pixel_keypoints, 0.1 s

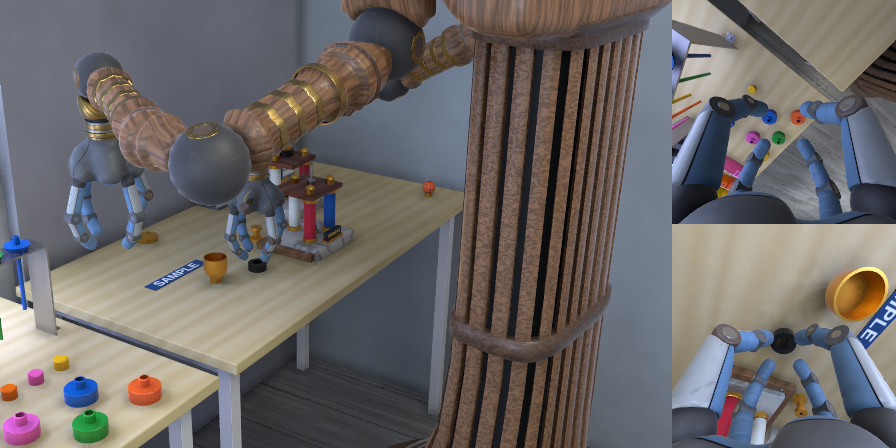R -185 59 2059, -2 93 38, -61 -31 73, 49, tips 0 -34 179, 34 0 179, 0 34 179, -34 0 179. L -401 16 1574, -2 93 37, 63 -27 72, 69, tips 0 45 179, 44 0 179, 0 -44 179, -44 0 179. Base. Camera 874, 2 -93 -37

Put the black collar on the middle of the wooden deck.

R420467501t500500500i500500500m500500500r500500500 L271416500297500501255523499t500501500i501500500m500499500r500500500 B500500500
